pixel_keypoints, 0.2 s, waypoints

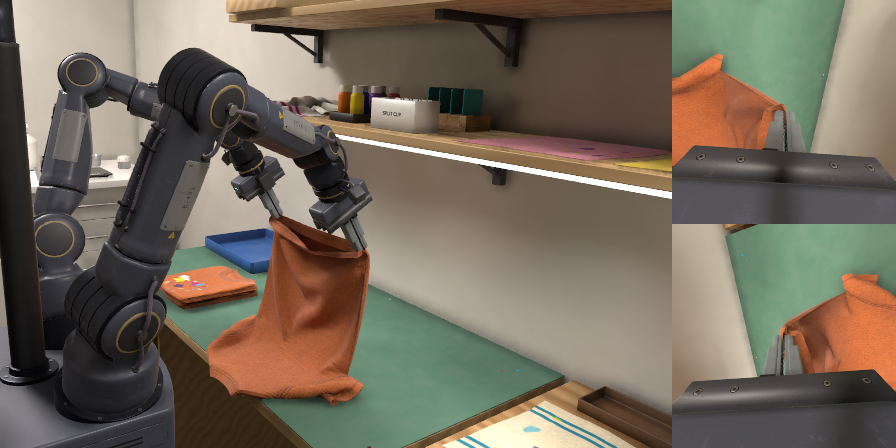R 45 39 1179, 37 78 50, -71 59 -38, 2. L -141 -29 1422, 38 78 50, 72 -59 38, 2. Base. Camera 615, 4 -97 -24

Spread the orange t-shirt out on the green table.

R493455493520525492514534494 L412418494437478493432483495 B511500500
